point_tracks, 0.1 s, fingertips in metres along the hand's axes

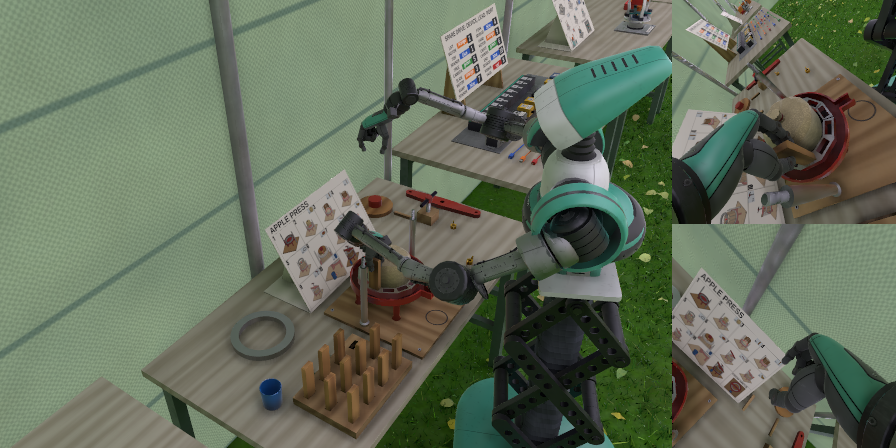R 116 -234 1938, 4 82 57, -93 -17 32, 27, tips 16 18 124, 15 77 125, 6 43 74, -10 40 66, -21 39 59. L 111 117 1797, 4 82 57, -54 50 -67, 14, tips 15 -31 125, 25 -59 126, 7 -61 125, -10 -43 56, -22 -42 51. Base. Camera 1309, -4 -82 -57
0: (371.8, 112.4, 1.870)
1: (379.3, 149.0, 1.931)
2: (364.8, 146.9, 1.946)
3 thumb: (0.016, 0.018, 0.124)
4 index: (0.015, 0.077, 0.125)
5 middle: (0.006, 0.043, 0.074)
6 ring: (-0.010, 0.040, 0.066)
7 little: (-0.021, 0.039, 0.059)
10: (373.2, 229.6, 1.729)
11: (370.3, 266.5, 1.786)
12: (376.3, 260.1, 1.809)
13 thumb: (0.015, -0.031, 0.125)
14 index: (0.025, -0.059, 0.126)
15 middle: (0.007, -0.061, 0.125)
16 ring: (-0.010, -0.043, 0.056)
17 little: (-0.022, -0.042, 0.051)
base: (0.000, 0.000, 0.000)

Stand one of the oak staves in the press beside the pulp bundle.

0: (371.8, 112.3, 1.870)
1: (379.3, 148.9, 1.930)
2: (364.9, 146.8, 1.945)
10: (373.1, 225.5, 1.721)
11: (368.9, 264.2, 1.773)
12: (377.5, 255.0, 1.806)
13 thumb: (0.015, -0.024, 0.124)
14 index: (0.024, -0.069, 0.125)
15 middle: (0.007, -0.069, 0.125)
16 ring: (-0.010, -0.042, 0.060)
17 little: (-0.022, -0.041, 0.053)
